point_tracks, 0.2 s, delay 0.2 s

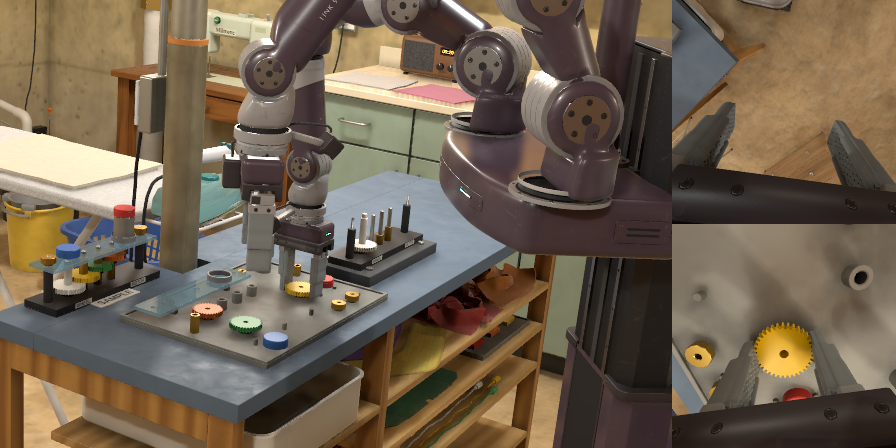R -62 110 1987, -7 96 29, -86 -21 47, 52. L -100 29 1391, -8 95 29, 13 30 -95, 94. Base. Camera 712, 8 -95 -29
0: (304.4, 220.4, 1.953)
1: (317.2, 289.8, 1.970)
2: (283.1, 280.4, 2.004)
10: (260.6, 152.4, 1.356)
11: (257.5, 261.5, 1.337)
12: (252.0, 232.4, 1.445)
base: (0.000, 0.000, 0.000)

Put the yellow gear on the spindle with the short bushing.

0: (304.6, 217.1, 1.951)
1: (315.1, 285.9, 1.971)
2: (285.7, 277.9, 2.000)
10: (260.5, 152.4, 1.356)
11: (257.5, 261.4, 1.337)
12: (252.0, 232.3, 1.445)
